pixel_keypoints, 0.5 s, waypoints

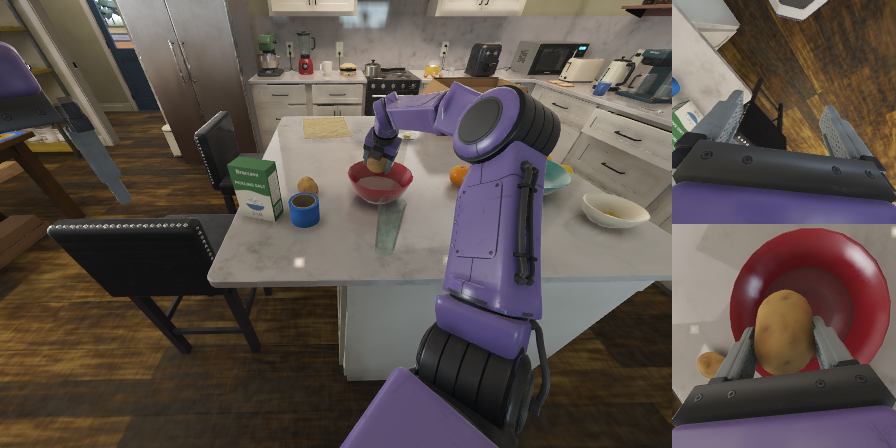R 133 -193 794, 1 37 93, 88 44 -18, 65. L -263 -12 226, 0 76 64, -69 47 -56, 94. Camera 495, 0 -77 -64

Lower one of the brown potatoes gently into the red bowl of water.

R544392536528419530549432534 L104243497
